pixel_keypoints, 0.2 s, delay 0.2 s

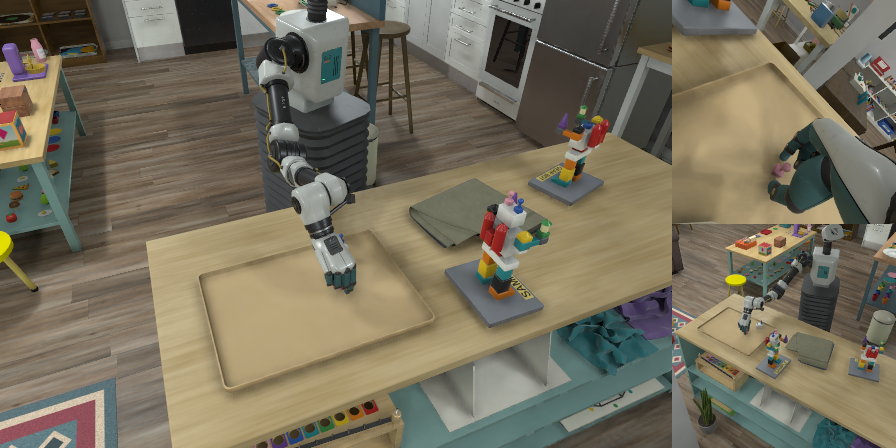R 14 145 1133, 1 79 62, 58 50 -65, 17, tips 15 24 124, 15 69 125, 6 43 74, -10 40 66, -22 39 59. Base. Camera 833, -1 -79 -62

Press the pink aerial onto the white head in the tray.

R504532500501582498508593502t500504500i500495500m500500500r500500500l501500500 B500500500
